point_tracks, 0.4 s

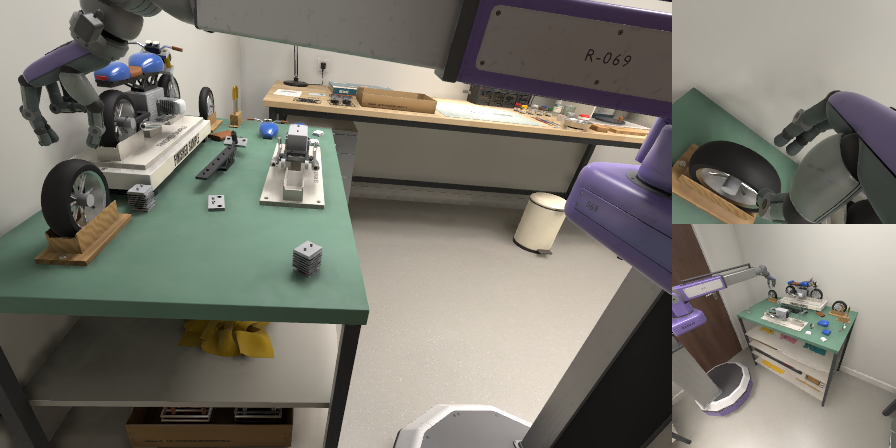R -385 -126 503, -10 87 48, -99 -6 -10, 44, tips 15 18 122, 23 77 123, 6 77 123, -9 32 78, -18 32 70. Base. Camera 1201, 11 -87 -48
0: (43.8, 43.0, 0.445)
1: (92.1, 137.8, 0.506)
2: (44.5, 134.0, 0.499)
3: (0.015, 0.018, 0.122)
4: (0.023, 0.077, 0.123)
5: (0.006, 0.077, 0.123)
6: (-0.009, 0.032, 0.078)
7: (-0.018, 0.032, 0.070)
base: (0.000, 0.000, 0.000)

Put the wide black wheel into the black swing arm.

0: (44.6, 73.2, 0.455)
1: (90.5, 162.6, 0.516)
2: (46.6, 159.4, 0.509)
3: (0.015, 0.021, 0.122)
4: (0.023, 0.073, 0.123)
5: (0.006, 0.074, 0.123)
6: (-0.009, 0.031, 0.077)
7: (-0.018, 0.033, 0.071)
base: (0.000, 0.000, -0.001)
